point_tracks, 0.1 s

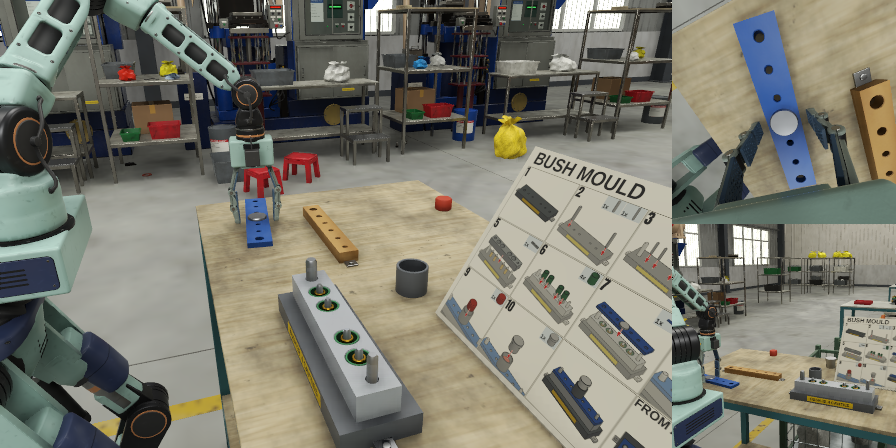R -190 -26 1140, 1 92 38, 98 -8 17, 78. Base. Camera 431, -1 -93 -38
0: (251.7, 163.5, 1.094)
1: (234.8, 213.7, 1.132)
2: (276.1, 210.5, 1.148)
base: (0.000, 0.000, 0.000)

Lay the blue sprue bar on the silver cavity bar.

0: (252.0, 163.3, 1.095)
1: (243.2, 212.9, 1.136)
2: (268.4, 211.0, 1.146)
